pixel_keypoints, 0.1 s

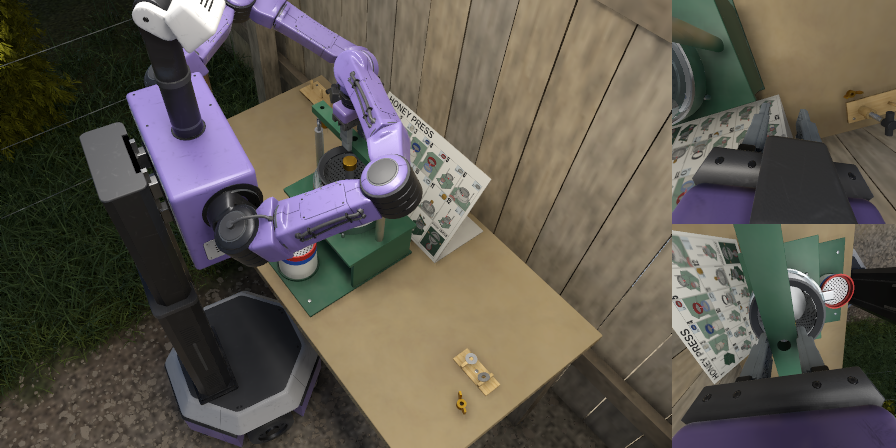R 45 -201 1379, 1 60 80, -81 47 -34, 36. L 15 -298 1673, -16 61 78, -14 -79 59, 40. Base. Camera 1394, -1 -59 -80

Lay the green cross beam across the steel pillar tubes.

R513312500521363499505376502 L507295521499335519506355520 B500500500
